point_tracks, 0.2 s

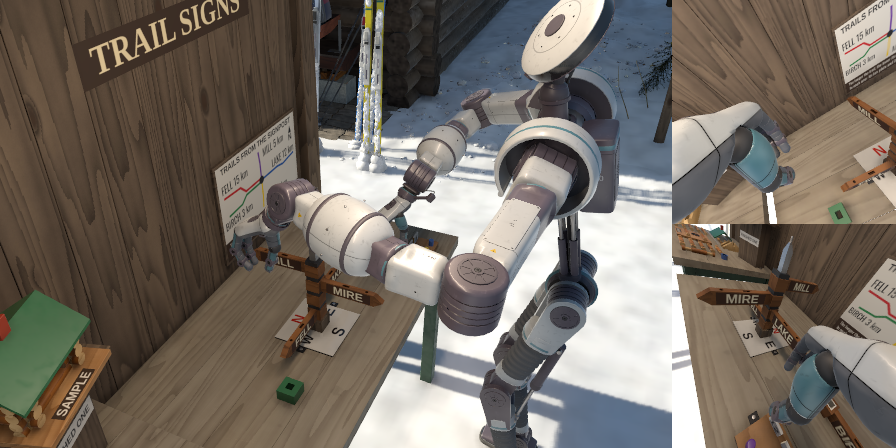R 171 77 2004, 6 92 40, -97 15 -19, 39, tips 21 17 153, 21 100 154, 9 54 92. L -185 95 1517, 2 83 56, 90 22 -37, 26, tips 21 -35 153, 30 -81 155, 6 -81 154. Base. Camera 1347, -3 -83 -56
0: (386.8, 212.5, 1.956)
1: (396.6, 245.4, 2.010)
2: (379.0, 248.2, 1.999)
3: (0.021, 0.017, 0.153)
4: (0.021, 0.100, 0.154)
5: (0.009, 0.054, 0.092)
10: (254.4, 220.9, 1.450)
11: (267.3, 264.0, 1.508)
12: (251.1, 259.4, 1.525)
13: (0.021, -0.035, 0.153)
14: (0.030, -0.081, 0.155)
15: (0.006, -0.081, 0.154)
base: (0.000, 0.000, 0.000)

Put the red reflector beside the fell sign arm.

0: (396.6, 215.8, 1.981)
1: (405.6, 246.6, 2.043)
2: (389.0, 250.6, 2.027)
10: (247.8, 220.4, 1.461)
11: (260.9, 263.2, 1.520)
12: (244.9, 258.7, 1.537)
